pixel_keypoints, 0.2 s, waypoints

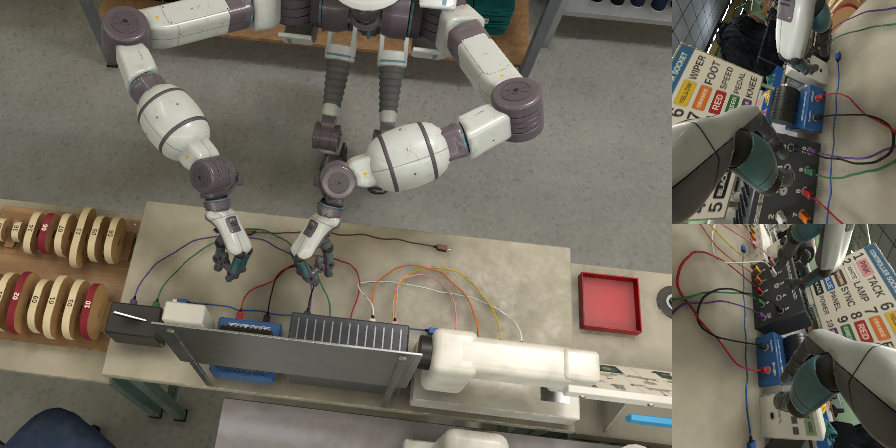R -280 116 1731, -35 76 55, 67 61 -41, 8, tips 21 38 154, 24 79 155, 8 55 93. L -37 126 1680, 27 78 56, 77 -53 36, 7, tips 21 -38 153, 24 -78 155, 9 -54 92. Base. Camera 1757, 1 -42 -91

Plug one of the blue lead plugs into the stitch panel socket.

R396518499377560501384575499t500500500i499500500m500500500 L467525501490571503481585500t500500500i500500500m500500499 B500500500
